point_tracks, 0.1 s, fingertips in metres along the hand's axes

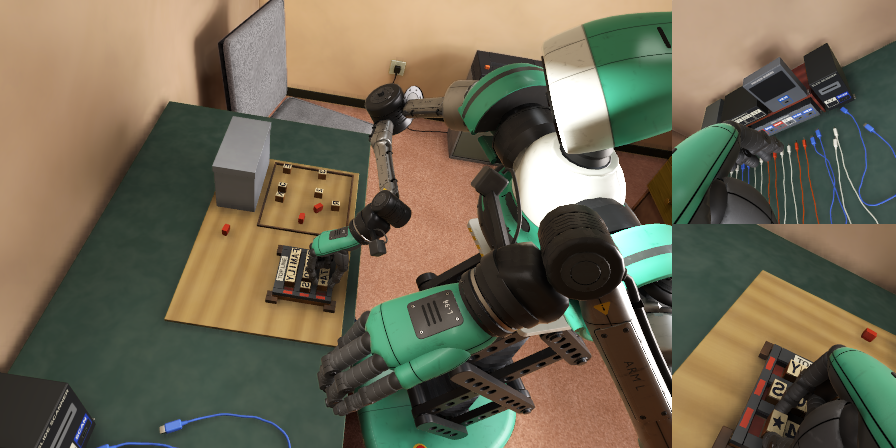R -27 121 1031, -15 82 54, -98 -18 0, 8, tips 15 31 124, 15 61 125, 6 45 62, -10 43 56, -22 42 51. L 51 143 492, -12 66 74, 98 -6 21, 96, tips 15 12 123, 21 -106 124, 4 -106 125, -13 -107 122, -28 -104 102. Base. Camera 902, 12 -66 -74
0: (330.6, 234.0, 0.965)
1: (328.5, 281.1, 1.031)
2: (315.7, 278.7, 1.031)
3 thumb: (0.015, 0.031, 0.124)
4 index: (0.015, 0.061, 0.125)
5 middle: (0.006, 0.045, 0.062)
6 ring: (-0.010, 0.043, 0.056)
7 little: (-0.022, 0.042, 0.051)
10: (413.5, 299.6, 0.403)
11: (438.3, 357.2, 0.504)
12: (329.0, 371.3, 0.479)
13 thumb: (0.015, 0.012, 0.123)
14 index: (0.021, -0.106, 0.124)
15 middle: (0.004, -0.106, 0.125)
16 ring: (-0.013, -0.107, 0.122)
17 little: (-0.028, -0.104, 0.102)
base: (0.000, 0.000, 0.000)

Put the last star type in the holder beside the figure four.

0: (330.3, 235.5, 0.970)
1: (326.6, 281.9, 1.035)
2: (317.4, 280.2, 1.035)
3 thumb: (0.016, 0.042, 0.121)
4 index: (0.017, 0.050, 0.122)
5 middle: (0.006, 0.045, 0.063)
7 little: (-0.021, 0.042, 0.051)
10: (413.4, 299.6, 0.403)
11: (438.3, 357.2, 0.504)
12: (328.9, 371.3, 0.479)
